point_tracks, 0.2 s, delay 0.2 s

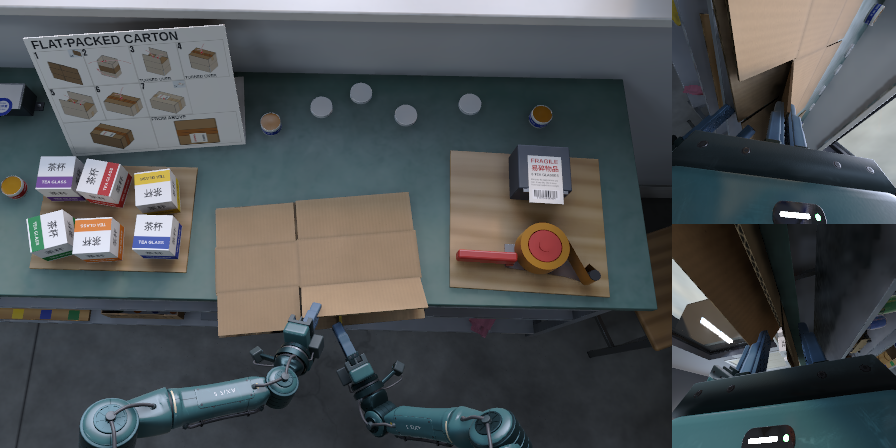R 5 235 1249, -45 -85 27, -1 31 95, 40. L -43 186 1209, 30 -58 76, -5 -81 -59, 3. Base. Camera 1265, 0 -30 -95
0: (362.4, 379.0, 1.216)
1: (337.6, 327.2, 1.221)
2: (337.3, 330.6, 1.278)
10: (295.1, 351.3, 1.118)
11: (314.5, 305.6, 1.203)
12: (315.2, 313.2, 1.216)
base: (0.000, 0.000, 0.000)

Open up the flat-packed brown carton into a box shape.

0: (357.4, 368.6, 1.223)
1: (332.6, 317.1, 1.227)
2: (332.6, 321.0, 1.284)
10: (295.0, 350.8, 1.119)
11: (314.1, 306.5, 1.207)
12: (314.7, 313.2, 1.218)
